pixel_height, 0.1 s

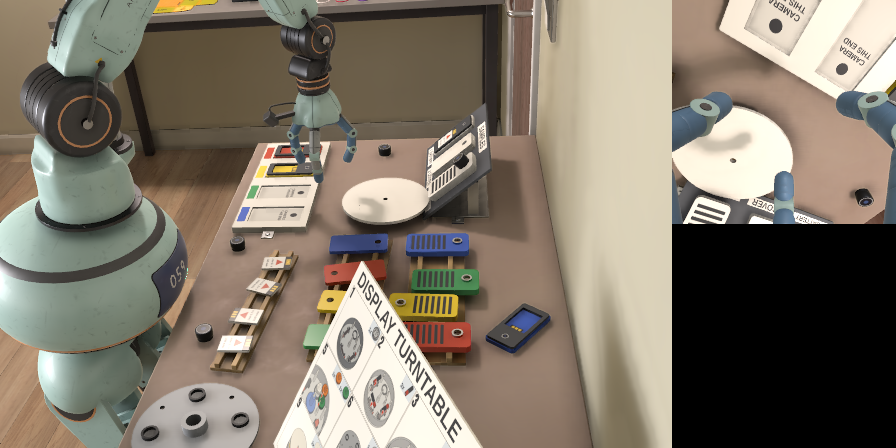R -94 703 1357, 0 100 0, 12 0 99, 87, tips 0 -52 146, 45 26 147, -44 26 146. Base. Camera 803, -5 53 85, 100 10 0

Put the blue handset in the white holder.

R321162099500500500501t500500500i500500500m500500500 B500467500
